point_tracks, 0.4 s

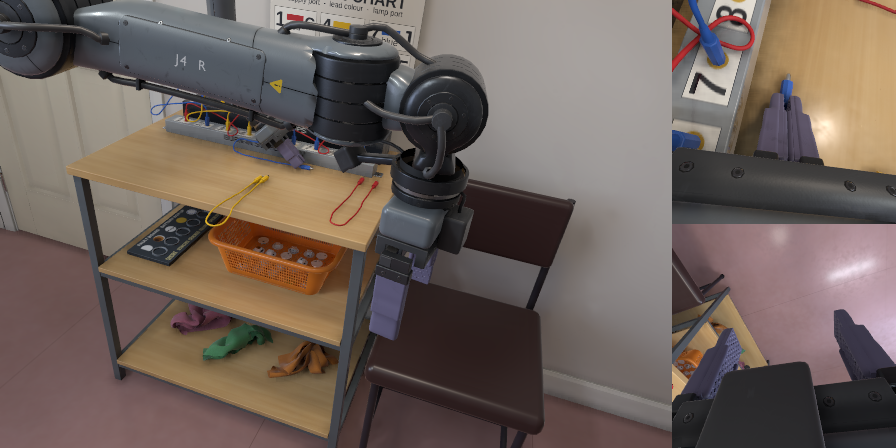R 72 75 524, -9 85 52, -45 43 -78, 94. L -101 -164 1293, 62 75 23, -27 48 -83, 4. Base. Camera 564, 9 -85 -52
0: (423.3, 194.8, 0.462)
1: (419.5, 267.2, 0.569)
2: (382.2, 326.1, 0.480)
10: (266.5, 123.9, 1.266)
11: (294.8, 162.2, 1.283)
12: (297.9, 158.8, 1.303)
base: (0.000, 0.000, 0.000)

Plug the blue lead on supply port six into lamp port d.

0: (423.3, 194.9, 0.461)
1: (419.5, 267.4, 0.568)
2: (382.1, 326.4, 0.479)
10: (266.4, 124.4, 1.265)
11: (293.2, 164.4, 1.273)
12: (299.2, 157.7, 1.312)
